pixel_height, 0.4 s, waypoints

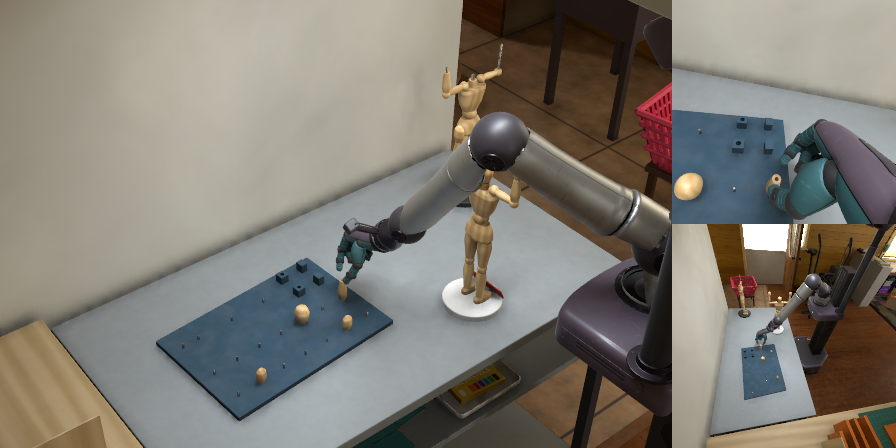R 20 1432 1697, -35 93 -12, -33 0 94, 16, tips 15 25 124, 15 68 126, 7 44 74, -10 40 66, -21 39 60. Base. Camera 1517, 0 61 79, 100 0 0

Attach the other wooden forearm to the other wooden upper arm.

R343285045500501501501t500500500i500500500m500500500r500500500l500500500 B500500500
